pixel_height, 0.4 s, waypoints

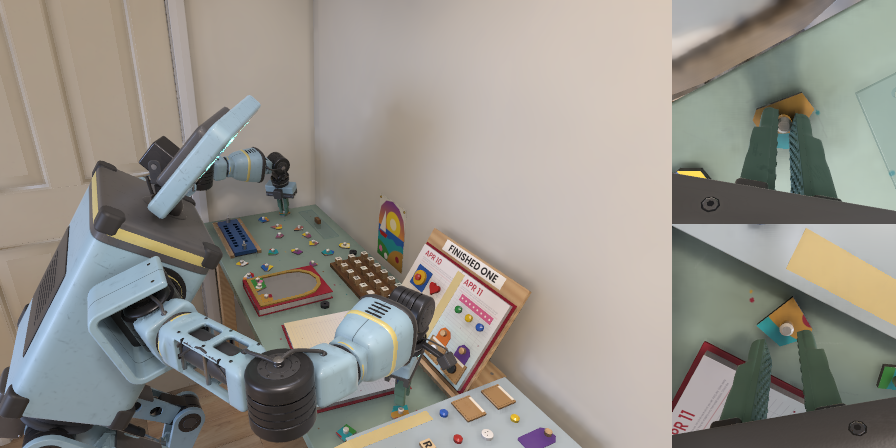R 141 716 722, 0 100 0, -43 0 -90, 21. L -199 747 1727, 5 98 19, 97 0 -26, 11. Base. Camera 769, 0 42 91, 100 -1 0

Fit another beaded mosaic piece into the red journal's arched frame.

R401393053 L282200063501500500497 B499500500
